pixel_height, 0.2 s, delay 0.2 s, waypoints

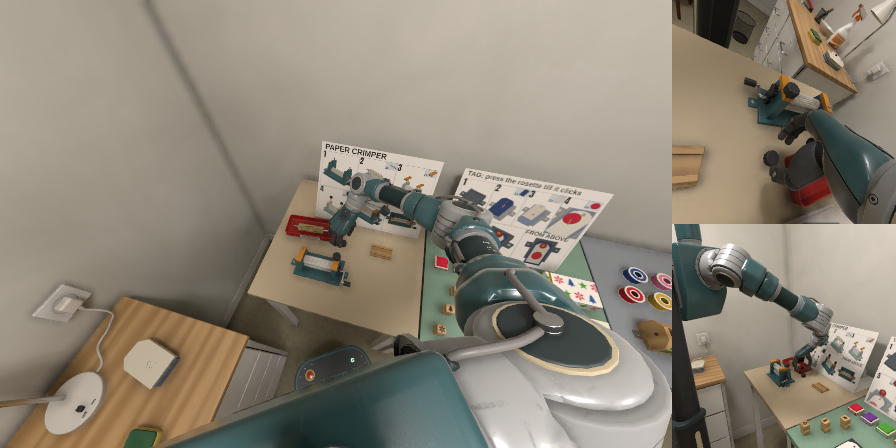R 29 727 400, 0 100 0, -69 0 -73, 42, tips 15 19 124, 24 75 125, 7 75 125, -10 40 66, -21 39 59. Base. Head -17 57. Camera 779, 0 84 54, 100 0 0

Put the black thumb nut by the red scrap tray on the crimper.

R343235069500500500493t500506500i500497500m499497499r500500499l501500499 B500500500
